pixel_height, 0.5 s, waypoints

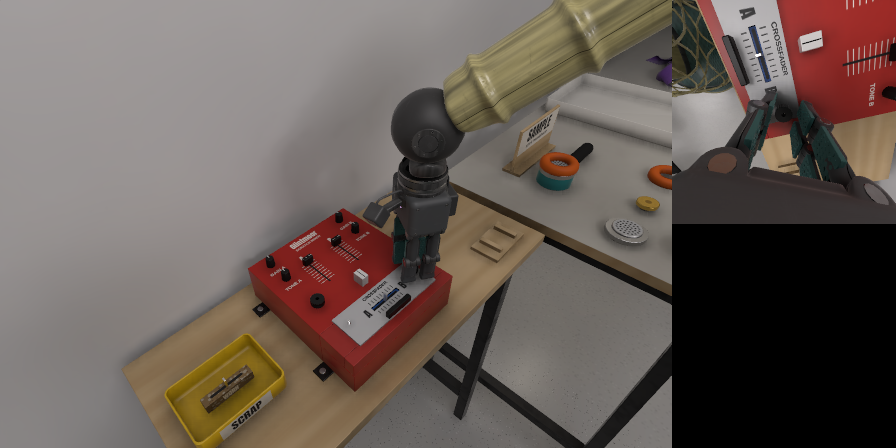R 94 468 445, -1 100 1, -21 -1 98, 30. Camera 564, -4 65 76, 100 6 0

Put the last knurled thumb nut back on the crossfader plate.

R412254110500500500500
